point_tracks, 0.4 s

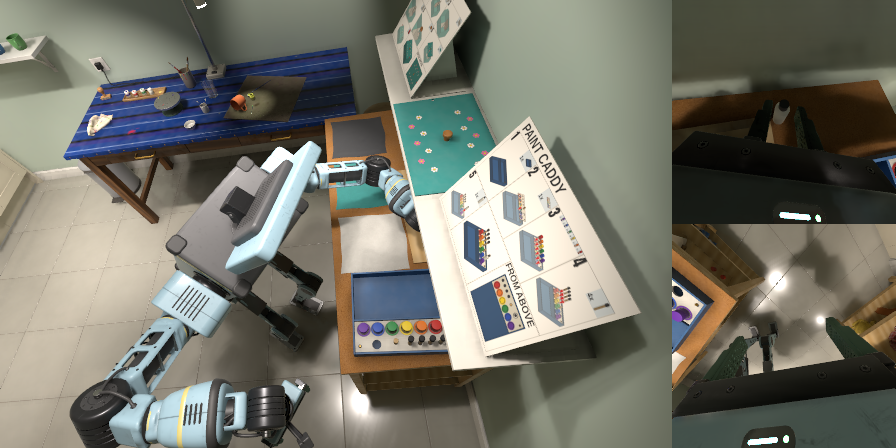R -105 455 792, 12 53 84, -49 77 -41, 110. L 428 76 1094, 81 46 36, -28 84 -46, 32. Base. Camera 1127, -12 -53 -84
0: (278.1, 409.5, 0.691)
1: (305.4, 385.7, 0.819)
2: (276.2, 440.3, 0.765)
10: (438.7, 229.3, 1.050)
11: (463.0, 252.6, 1.082)
12: (464.5, 239.0, 1.106)
base: (0.000, 0.000, 0.000)

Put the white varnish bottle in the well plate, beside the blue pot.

10: (441.9, 231.3, 1.055)
11: (465.7, 254.2, 1.088)
12: (467.1, 241.4, 1.111)
